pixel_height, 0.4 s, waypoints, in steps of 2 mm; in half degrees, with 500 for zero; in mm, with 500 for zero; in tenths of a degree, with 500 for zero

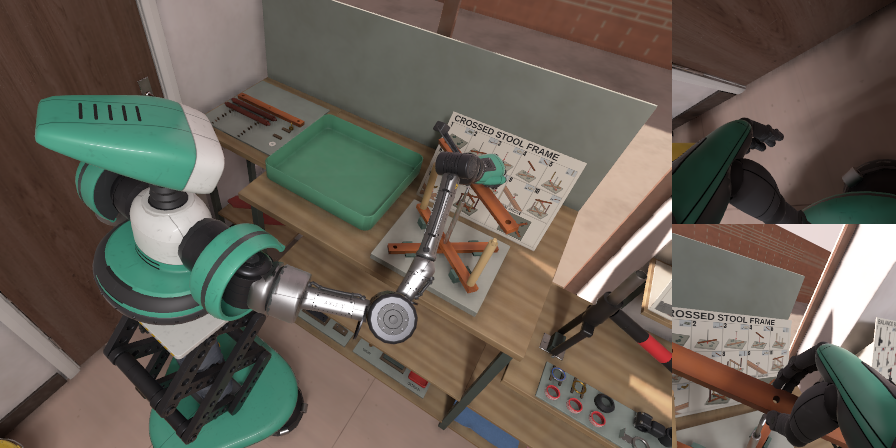R 392 655 745, 15 90 41, 92 -28 28, 24, tips 15 23 124, 23 62 126, 7 62 125, -10 43 56, -22 42 51. L -606 1508 750, 40 88 -25, 88 -45 -18, 96, tips 15 12 123, 21 -106 124, 4 -106 125, -13 -107 122, -28 -104 102. Base. Camera 1829, 4 75 66, 100 -6 0

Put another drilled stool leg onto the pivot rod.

R472179585500500500485t504536486i497481493m498482491r500499500l501500500 L161325161 B500500500
